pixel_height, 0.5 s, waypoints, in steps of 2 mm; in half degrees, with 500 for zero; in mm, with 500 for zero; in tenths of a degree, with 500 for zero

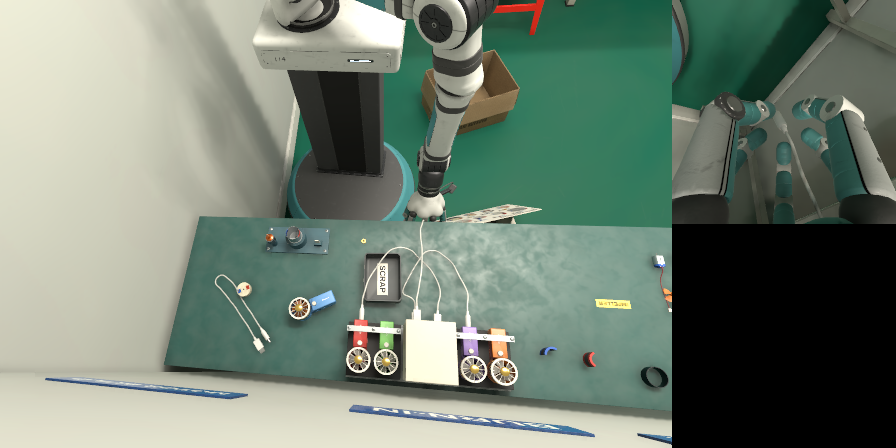R 131 1019 388, -7 90 -43, -31 -43 -85, 40, tips 0 -28 146, 26 -8 146, 16 23 147, -17 23 147, -27 -8 147. Base. Camera 1681, -12 92 38, 99 13 0

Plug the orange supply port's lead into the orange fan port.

R420231330500500500496t500503500i497501500m498497500r502498500l504501500 B500500500
